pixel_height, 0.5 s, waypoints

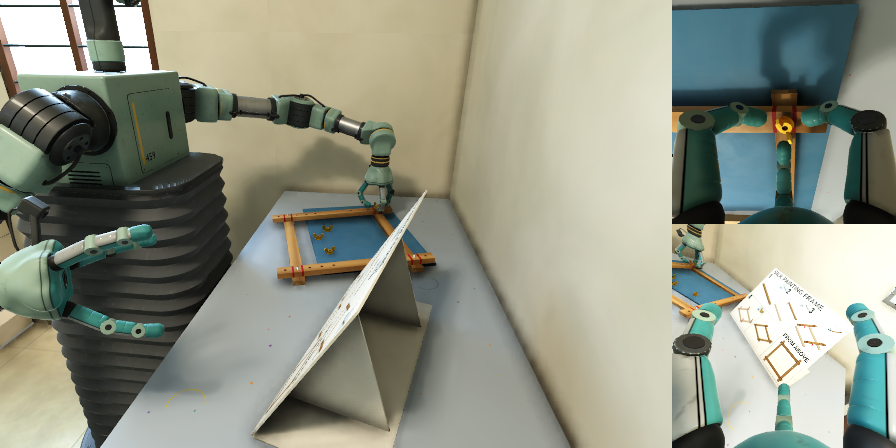R -245 256 427, 91 7 41, 41 4 -91, 142, tips 0 -82 147, 71 41 147, -71 41 147. L 145 461 1178, 0 100 0, 78 0 63, 42, tips 0 29 133, 25 -15 133, -25 -15 133. Base. Camera 500, 1 41 91, 100 -1 0

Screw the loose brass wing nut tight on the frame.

R146267244500500500500 L377207039500349500499t500499500i500500500m500500500 B500500500
